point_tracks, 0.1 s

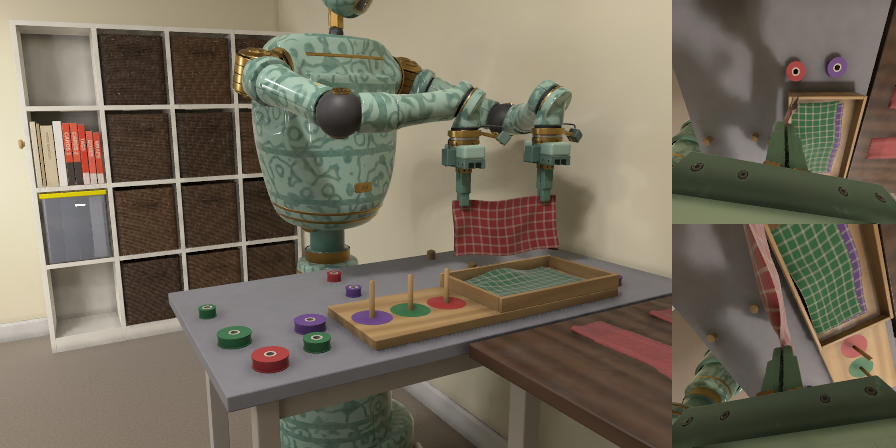R 277 -51 1207, 2 98 19, 19 18 -96, 2. L 467 -63 1247, 1 98 20, 21 19 -96, 2. Base. Camera 1155, -2 -98 -20
0: (463.1, 143.9, 1.184)
1: (459.9, 198.8, 1.218)
2: (464.1, 200.2, 1.196)
10: (545.9, 141.0, 1.224)
11: (545.3, 195.6, 1.237)
12: (539.8, 194.2, 1.258)
base: (0.000, 0.000, 0.000)

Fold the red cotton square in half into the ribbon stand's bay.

0: (463.1, 143.7, 1.185)
1: (460.0, 198.7, 1.217)
2: (463.8, 199.9, 1.198)
10: (545.5, 140.8, 1.225)
11: (544.8, 195.3, 1.238)
12: (539.7, 194.1, 1.257)
base: (0.001, 0.000, -0.014)
